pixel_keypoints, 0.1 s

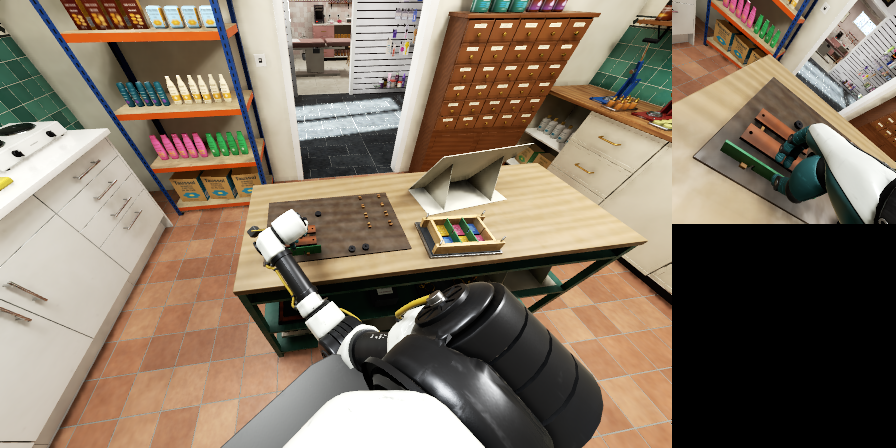R -148 69 790, -1 70 72, -14 -71 69, 16, tips 15 31 125, 23 63 125, 6 62 125, -10 40 66, -22 39 59. Base. Head -40 46. Camera 693, 0 -69 -72

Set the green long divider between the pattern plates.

R452492505457537500457521509t500500499i500500500r500500499l500500500 B500500500
